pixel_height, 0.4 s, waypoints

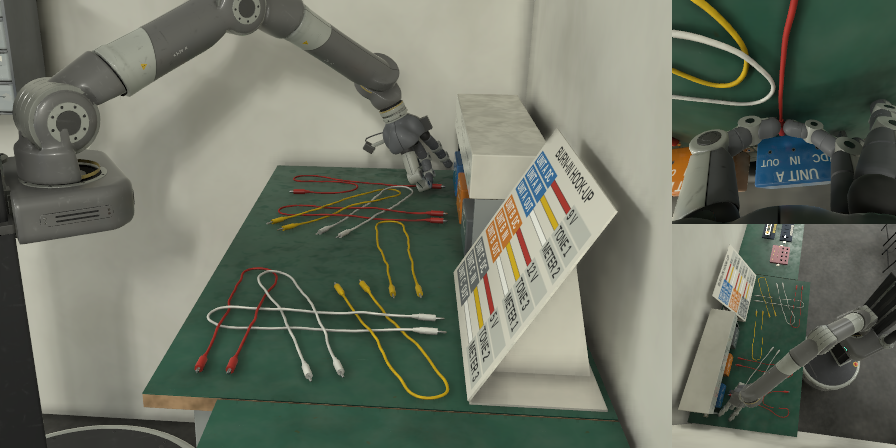R 217 548 1730, 46 89 -5, 27 -9 96, 3, tips 0 -17 159, 30 114 165, 0 9 160, -30 109 169. Base. Camera 560, 0 35 94, 100 0 0

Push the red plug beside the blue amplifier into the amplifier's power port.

R425176029499500500498t500513491i500486509m500485491r500487507 B500500500
